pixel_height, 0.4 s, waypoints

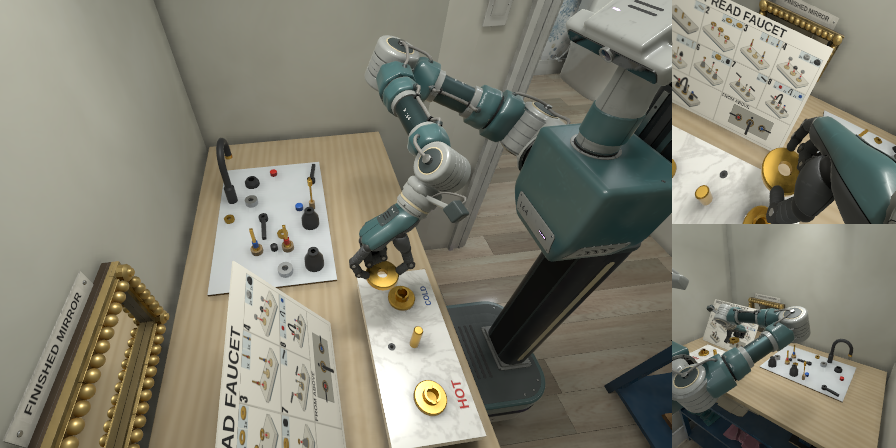R 76 543 364, 5 95 -30, -99 0 -16, 32, tips 15 15 111, 15 79 111, 6 45 63, -10 43 56, -22 42 51. Base. Camera 717, -2 74 68, 100 2 0

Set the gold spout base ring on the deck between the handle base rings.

R408311159500495500485t501512498i502487496m500500500r500500500l500500501 B500500500
